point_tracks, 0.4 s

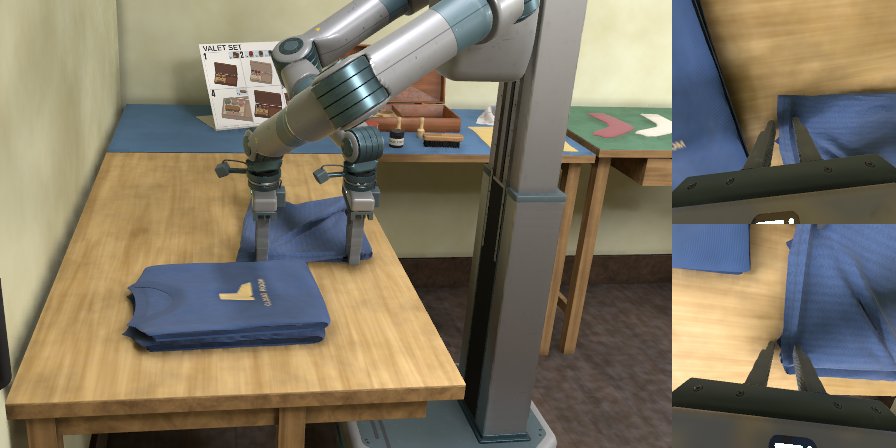R 36 65 1712, -7 88 48, -14 -48 87, 34. L -160 65 1682, -7 87 49, -13 -50 86, 32. Base. Camera 710, 5 -93 -37
0: (355.9, 204.2, 1.654)
1: (353.3, 259.5, 1.688)
2: (349.5, 246.7, 1.735)
10: (261.9, 204.0, 1.623)
11: (259.8, 246.9, 1.705)
12: (261.0, 259.8, 1.660)
base: (0.000, 0.000, 0.000)

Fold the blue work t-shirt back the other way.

0: (356.2, 204.9, 1.653)
1: (353.6, 260.2, 1.687)
2: (349.7, 247.4, 1.733)
10: (261.7, 204.4, 1.622)
11: (259.7, 247.3, 1.703)
12: (260.9, 260.2, 1.658)
